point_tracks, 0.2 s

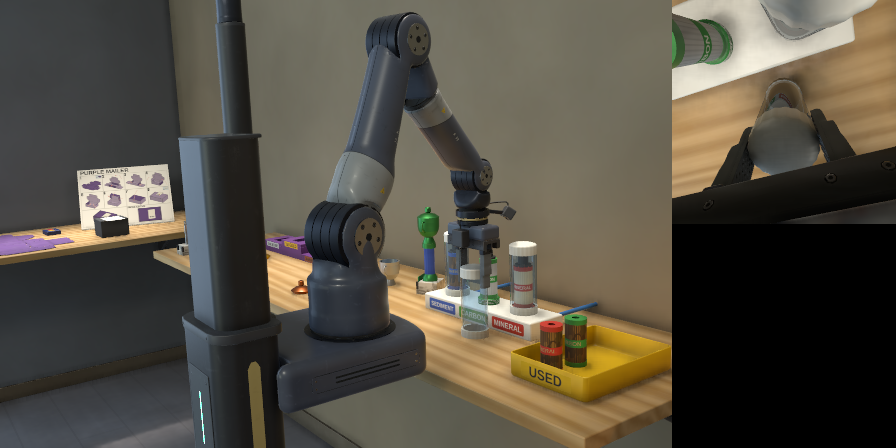R 293 118 1518, 5 98 17, 53 11 -84, 57. Base. Camera 503, -5 -99 -16
0: (471.7, 222.9, 1.498)
1: (460.6, 275.3, 1.551)
2: (485.7, 281.8, 1.486)
base: (0.000, 0.000, 0.000)

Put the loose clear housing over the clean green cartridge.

0: (471.6, 215.6, 1.497)
1: (461.2, 268.6, 1.546)
2: (484.8, 274.1, 1.487)
